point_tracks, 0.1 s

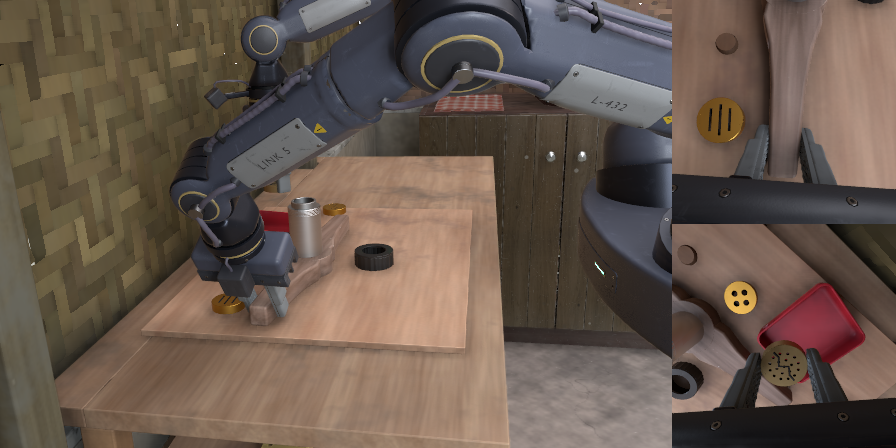R -97 -68 1101, 5 95 31, -53 -24 81, 43. L -88 102 868, 19 66 73, 96 5 -29, 29. Base. Camera 390, -5 -95 -31
0: (268.8, 106.1, 1.064)
1: (284.0, 184.4, 1.075)
2: (266.0, 177.2, 1.126)
10: (238.1, 242.8, 0.781)
11: (283.4, 304.8, 0.861)
12: (248.1, 301.7, 0.875)
base: (0.000, 0.000, 0.000)

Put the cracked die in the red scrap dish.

0: (265.1, 120.0, 1.097)
1: (278.1, 195.2, 1.113)
2: (263.7, 188.7, 1.156)
10: (238.1, 242.8, 0.781)
11: (273.0, 303.8, 0.865)
12: (258.3, 302.5, 0.871)
